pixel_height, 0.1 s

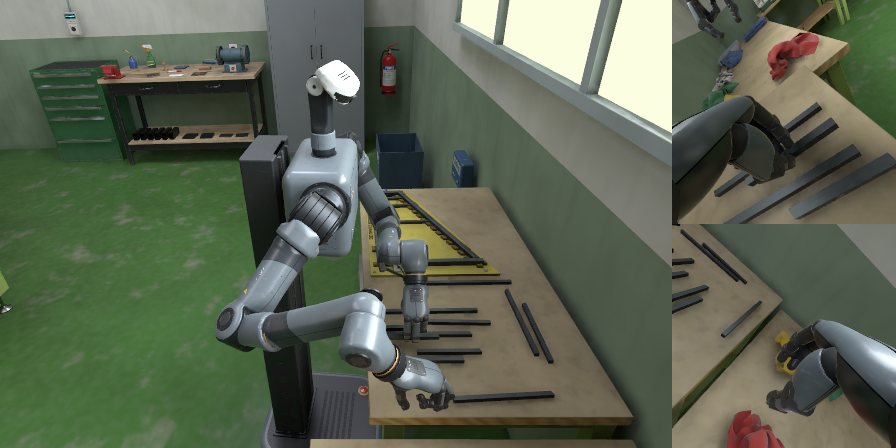R 138 733 560, 5 100 1, 100 -5 6, 41, tips 17 18 124, 26 76 125, 6 76 125, -13 41 66. L 169 870 879, 0 100 -6, 3 6 100, 5, tips 16 -35 123, 24 -57 124, 6 -57 124, -13 -40 60. Base. Camera 909, -2 51 86, 100 4 0

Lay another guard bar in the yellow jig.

R420400177500500500501t500500499i500501500r500500500 L409330049500500500495t505466483i499517492m500518490r500499497
